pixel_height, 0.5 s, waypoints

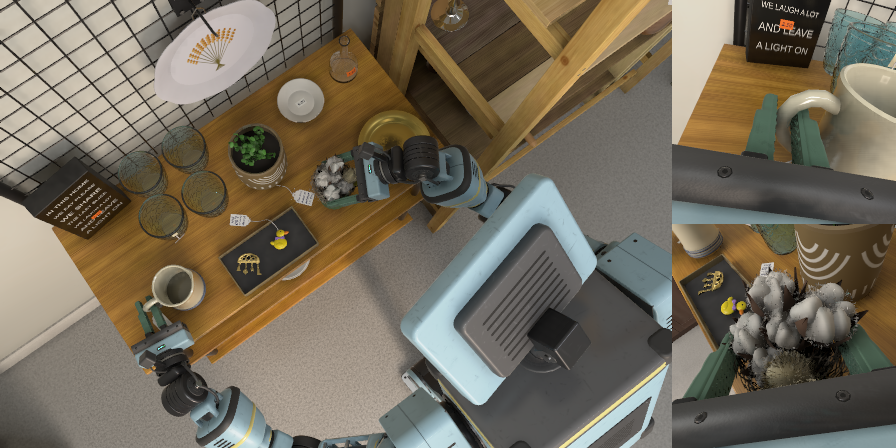R -7 1288 333, -85 52 -11, -12 1 99, 78. L -398 1334 82, -48 16 86, 88 0 48, 14. Camera 1399, 0 98 19, 100 0 0

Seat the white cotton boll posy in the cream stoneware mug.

R331182118500500500498 L143303073501500499486
